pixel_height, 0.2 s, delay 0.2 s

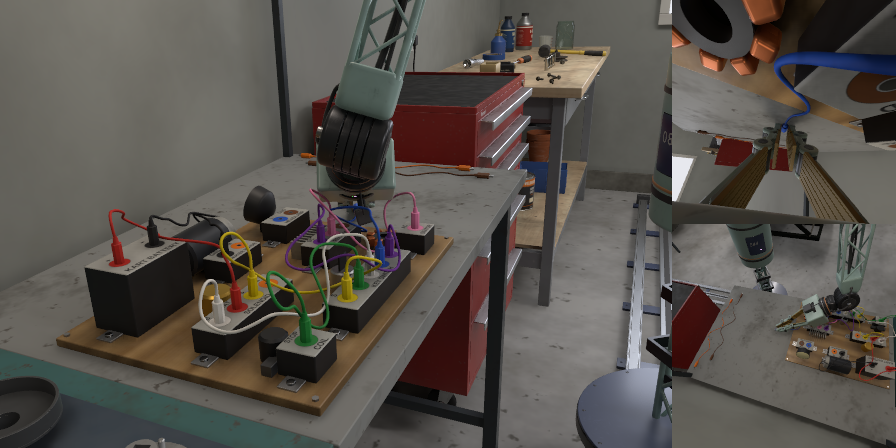R 21 366 1113, 1 53 85, -100 -1 2, 11. Base. Camera 397, -2 34 94, 100 5 0

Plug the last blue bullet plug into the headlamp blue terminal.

R349183071492508531489 B500500500
